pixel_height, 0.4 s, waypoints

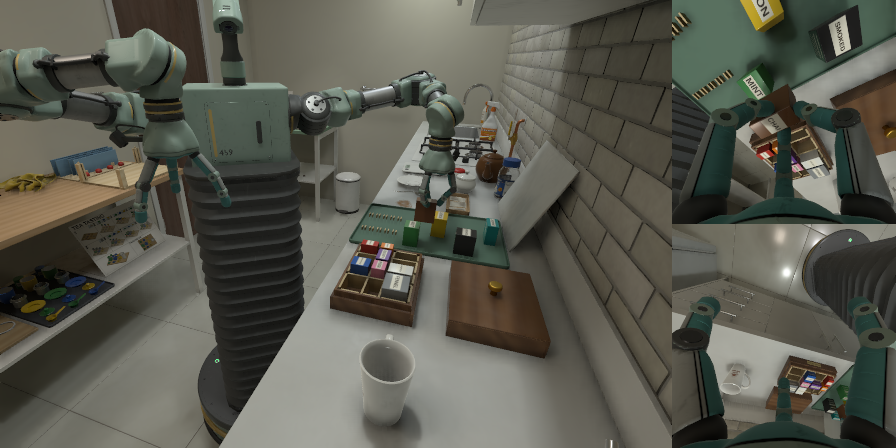R -290 250 603, 0 100 0, 49 0 87, 142, tips 0 -82 146, 71 41 146, -71 41 146. L 278 367 905, 0 100 1, 95 0 -31, 26, tips 0 20 146, 18 -11 146, -19 -11 146. Base. Camera 533, 1 44 90, 100 -1 0

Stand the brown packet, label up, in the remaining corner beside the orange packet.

R181199283500500500499t500500500i500500500m500500500 L416220157500502500486t500492496i487506494m514506493 B500500500
